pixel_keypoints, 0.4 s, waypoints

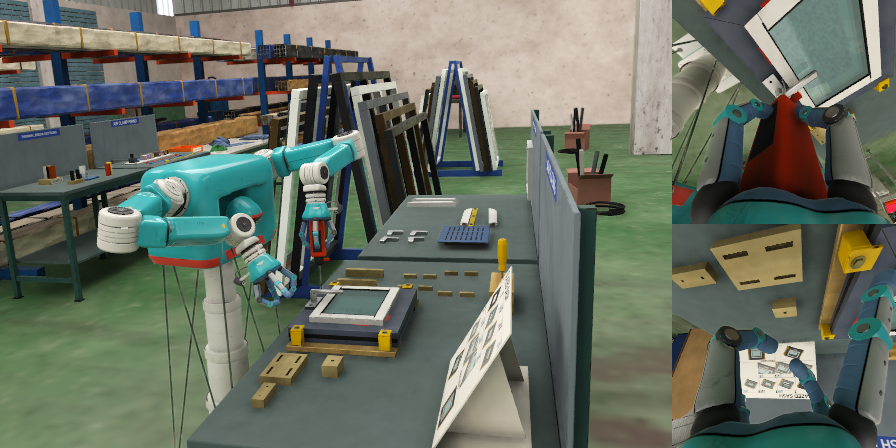R -129 192 1604, 55 83 -6, 81 -52 29, 22, tips 0 -18 111, 96 0 109, 0 17 111, -90 0 114. L -52 63 1908, 6 100 0, 99 -6 -10, 35, tips 0 23 122, 24 0 122, 0 -25 122, -24 0 122. Base. Camera 712, -5 -97 -22

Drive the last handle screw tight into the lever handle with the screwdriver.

R422553500442618501454607499t500501500i501500499m500500500r496500497 L479472500489531501476533500t500468478i458500467m500542467r542497467 B500500500
